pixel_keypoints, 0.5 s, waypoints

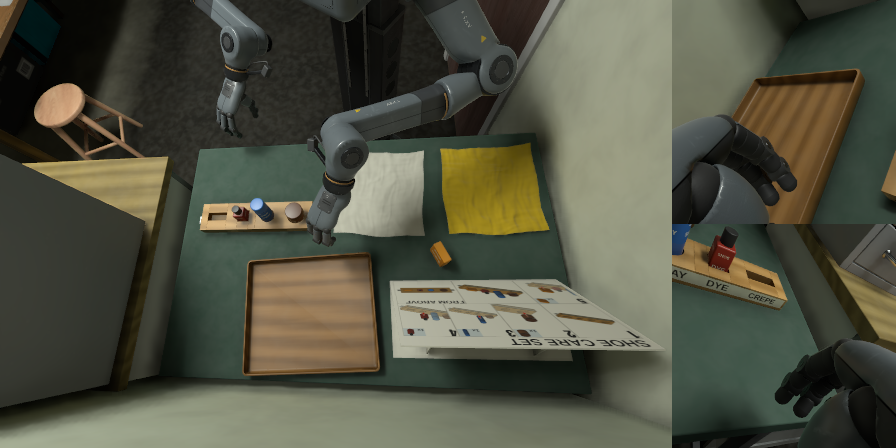R -275 -306 935, 13 33 93, -63 75 -18, 64, tips 16 6 124, 27 87 125, 6 87 124, -16 87 121. L -19 -2 744, 17 31 93, 54 -82 18, 39, tips 17 -19 124, 26 -75 125, 6 -74 125, -15 -75 121. Base. Camera 827, -12 -32 -94

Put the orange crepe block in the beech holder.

R391306500420333501399365499t500500500i500500500m500500500r500500500 L576501479581514479563533488t500500500i500500500m500500500r500500500 B500500500
